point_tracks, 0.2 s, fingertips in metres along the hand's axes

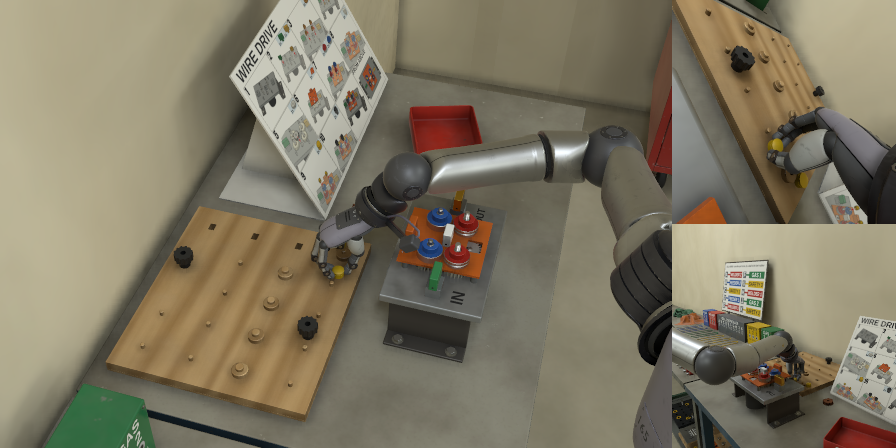R 5 70 1420, -1 72 70, -100 3 -5, 12, tips 13 27 104, 20 52 105, 5 52 104, -8 34 52. Base. Camera 1075, 1 -71 -70
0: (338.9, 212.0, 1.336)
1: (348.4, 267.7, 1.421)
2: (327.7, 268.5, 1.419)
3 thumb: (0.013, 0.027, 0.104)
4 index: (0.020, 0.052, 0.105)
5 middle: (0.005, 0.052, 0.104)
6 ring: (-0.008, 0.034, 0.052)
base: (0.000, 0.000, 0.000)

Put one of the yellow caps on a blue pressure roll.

0: (338.9, 212.0, 1.336)
1: (344.4, 267.9, 1.420)
2: (331.5, 268.3, 1.419)
3 thumb: (0.014, 0.037, 0.101)
4 index: (0.019, 0.046, 0.104)
5 middle: (0.005, 0.048, 0.103)
6 ring: (-0.008, 0.034, 0.051)
